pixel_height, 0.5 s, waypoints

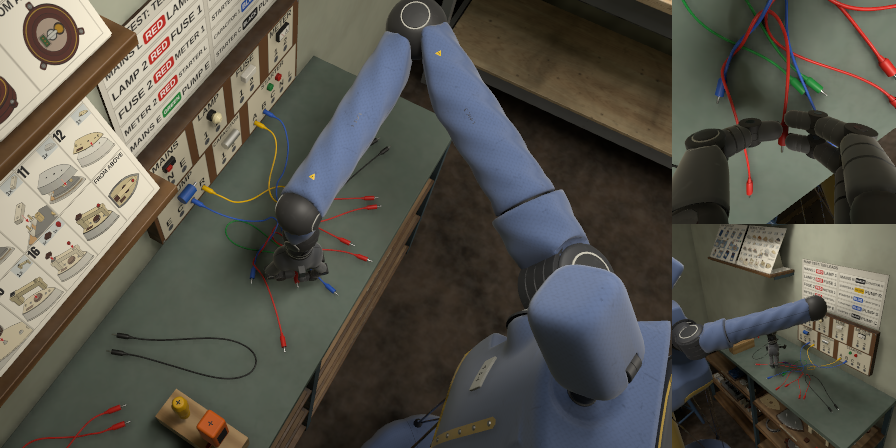R 8 1440 648, -2 100 10, 98 0 22, 2, tips 0 -14 158, 15 9 160, -15 12 159. Base. Camera 1489, 6 87 48, 100 -7 0

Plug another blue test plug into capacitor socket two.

R273279070492507498498t500508495i500492496m500495498 B500500500
